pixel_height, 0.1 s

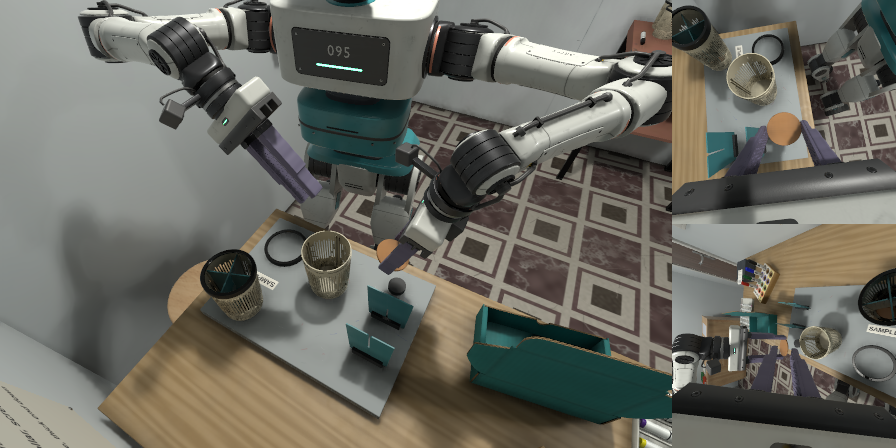R -59 384 390, 62 71 -35, -61 71 35, 24. L 91 520 365, -30 94 17, 49 0 87, 62. Base. Camera 664, -3 77 64, 100 3 0

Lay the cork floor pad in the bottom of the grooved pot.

R306190280 L384240177509500516488 B500500500
